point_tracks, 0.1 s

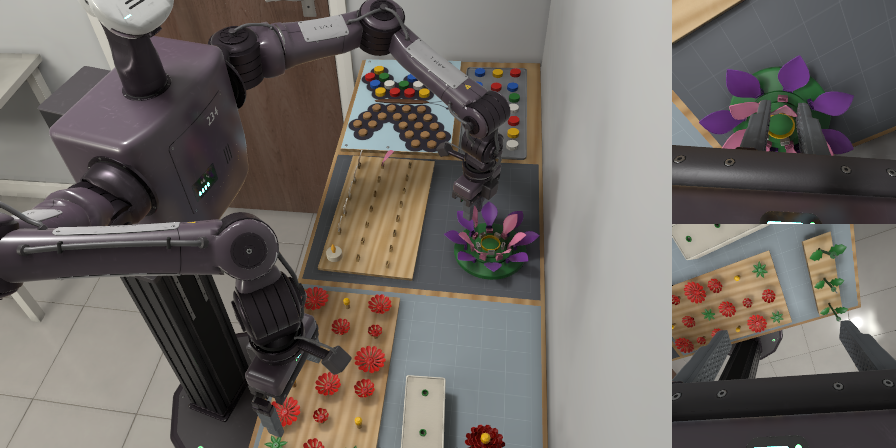R -58 234 906, 11 67 73, -40 70 -59, 110. L 310 -31 1465, 7 64 76, 69 -58 43, 26. Base. Camera 1191, -11 -67 -73
0: (279.1, 343.5, 0.819)
1: (313.3, 351.4, 0.945)
2: (272.5, 430.7, 0.868)
10: (477.0, 172.1, 1.374)
11: (477.7, 203.5, 1.475)
12: (465.6, 215.0, 1.456)
base: (0.000, 0.000, 0.000)

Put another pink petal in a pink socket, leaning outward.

0: (278.8, 343.2, 0.819)
1: (313.1, 351.1, 0.945)
2: (272.3, 430.3, 0.869)
10: (477.0, 172.8, 1.376)
11: (477.2, 204.6, 1.477)
12: (466.1, 215.1, 1.459)
